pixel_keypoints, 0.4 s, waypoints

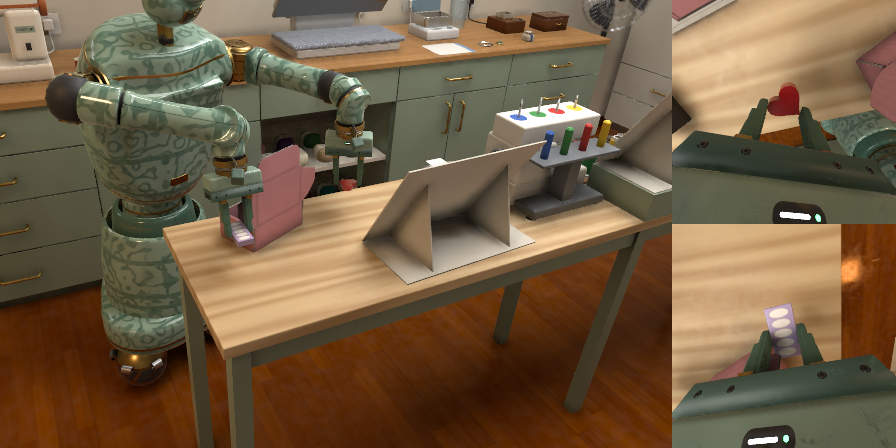R -203 9 1231, 5 93 35, -85 23 -47, 35. L 29 -110 1461, -2 84 53, -100 -4 2, 44. Base. Camera 1515, 5 -85 -52

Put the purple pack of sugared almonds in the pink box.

R401390572417464569397471572 L492354508480425496499418516 B500500501
